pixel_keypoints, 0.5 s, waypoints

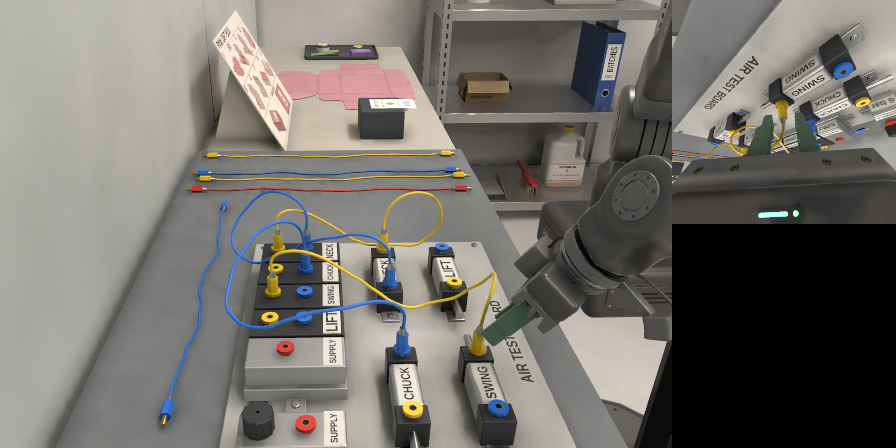R 187 114 701, -46 58 67, -59 36 -72, 27. Base. Camera 524, 0 -88 -47

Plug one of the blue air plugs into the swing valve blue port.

R643425407618556405586576411 B500500500
